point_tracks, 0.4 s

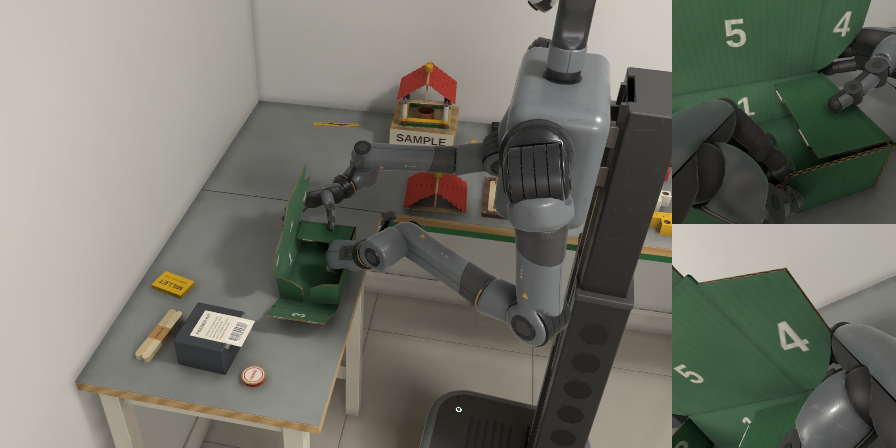R -67 -1 1778, -20 82 -53, -98 -12 18, 93, tips 17 -9 122, 28 95 126, 6 107 125, -18 107 121. L 29 85 1716, 14 31 94, 97 13 -19, 0, tips 17 -40 123, 24 -53 124, 6 -54 124, -13 -54 120. Base. Camera 1152, -1 -80 -61
0: (318.0, 184.0, 1.842)
1: (330.2, 225.2, 1.768)
2: (285.8, 219.8, 1.788)
3: (0.017, -0.009, 0.122)
4: (0.028, 0.095, 0.126)
5: (0.006, 0.107, 0.125)
6: (-0.018, 0.107, 0.121)
10: (340.3, 244.5, 1.603)
11: (351.1, 259.1, 1.714)
12: (342.9, 258.0, 1.718)
13: (0.017, -0.040, 0.123)
14: (0.024, -0.053, 0.124)
15: (0.006, -0.054, 0.124)
16: (-0.013, -0.054, 0.120)
base: (0.000, 0.000, 0.000)

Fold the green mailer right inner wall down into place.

0: (313.2, 182.1, 1.843)
1: (325.9, 224.6, 1.774)
2: (280.6, 218.8, 1.794)
3: (0.015, -0.008, 0.122)
4: (0.029, 0.105, 0.124)
10: (340.3, 245.8, 1.607)
11: (351.4, 260.5, 1.718)
12: (343.2, 259.5, 1.722)
13: (0.017, -0.038, 0.123)
14: (0.024, -0.055, 0.124)
15: (0.006, -0.055, 0.124)
16: (-0.013, -0.056, 0.120)
